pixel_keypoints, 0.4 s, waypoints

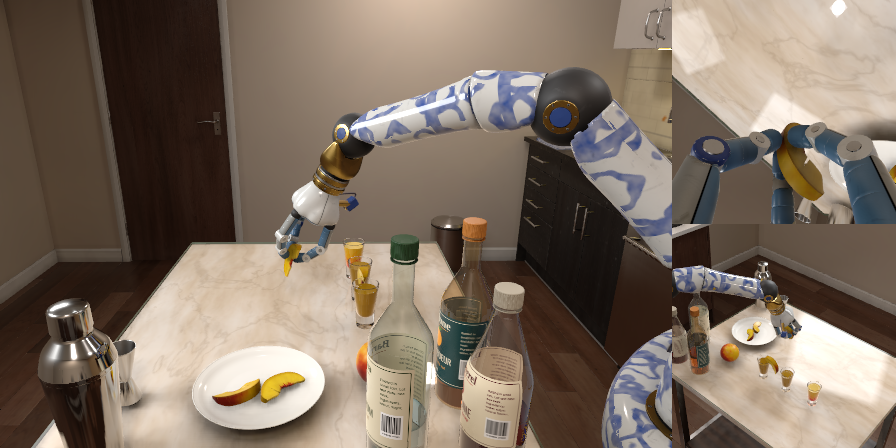R -83 52 917, -45 79 41, 18 53 -83, 8, tips 0 -10 144, 12 5 145, -11 5 145. Camera 1444, -1 -95 -33

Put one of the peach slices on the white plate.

R451538396413616380415627386t500503498i492496496m508498497
